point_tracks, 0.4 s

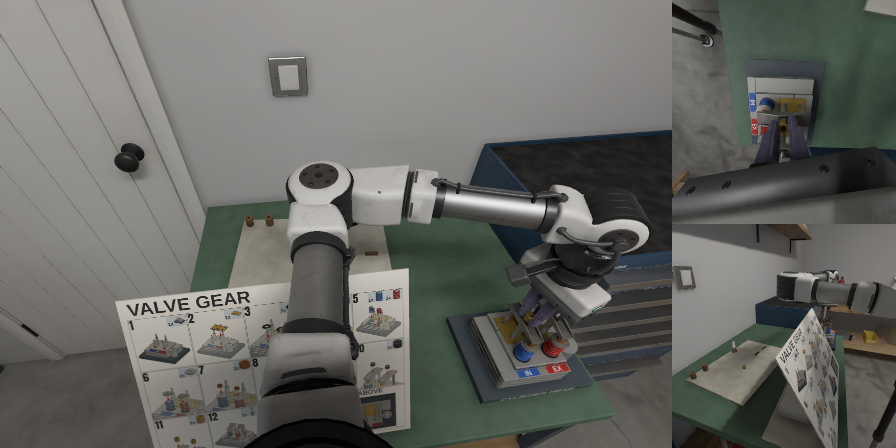R 336 155 553, 0 71 70, -39 -65 65, 13. Base. Camera 655, 0 -71 -70
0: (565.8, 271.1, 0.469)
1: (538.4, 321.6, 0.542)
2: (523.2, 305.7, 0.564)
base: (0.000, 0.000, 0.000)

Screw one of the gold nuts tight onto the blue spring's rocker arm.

0: (564.9, 272.0, 0.469)
1: (541.1, 326.3, 0.537)
2: (519.5, 302.8, 0.569)
